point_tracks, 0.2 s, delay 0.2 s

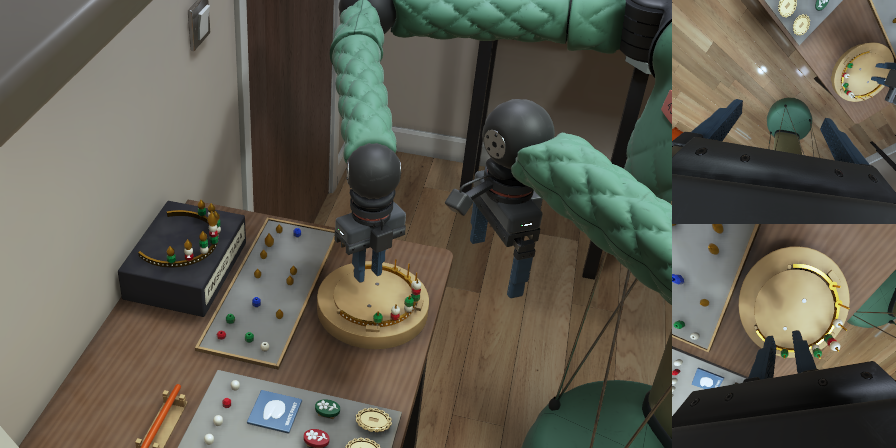R 55 80 1587, -2 79 62, 87 -30 40, 24. L 224 51 1288, -2 79 62, -31 -59 74, 110. Base. Camera 1948, 3 -79 -62
0: (370.1, 214.3, 1.512)
1: (356.0, 273.8, 1.578)
2: (378.0, 265.6, 1.596)
10: (507.5, 190.1, 1.214)
11: (475.8, 231.8, 1.337)
12: (516.6, 290.0, 1.240)
base: (0.000, 0.000, 0.000)

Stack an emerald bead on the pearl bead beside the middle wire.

0: (312.0, 236.8, 1.498)
1: (299.8, 295.9, 1.563)
2: (322.7, 287.5, 1.581)
10: (507.9, 189.6, 1.214)
11: (476.2, 231.3, 1.337)
12: (517.0, 289.4, 1.240)
